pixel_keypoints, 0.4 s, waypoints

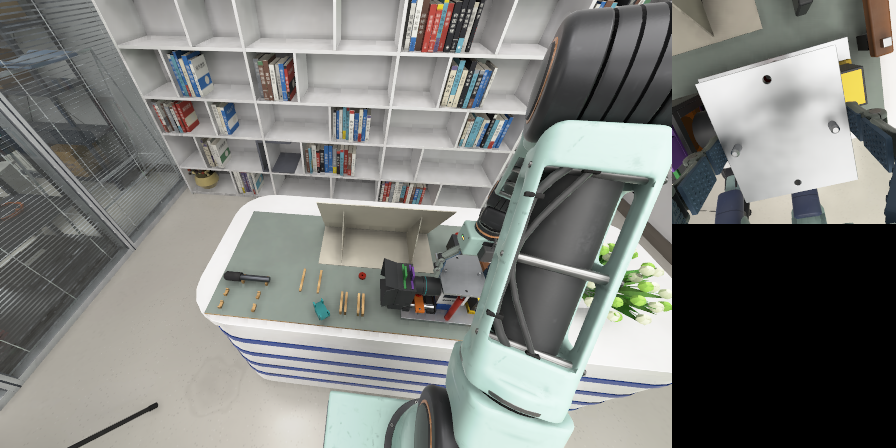R 347 141 707, -1 70 72, 99 8 -7, 119. Base. Camera 787, 0 -70 -72

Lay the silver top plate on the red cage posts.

R639534502599572502646578503 B500500500
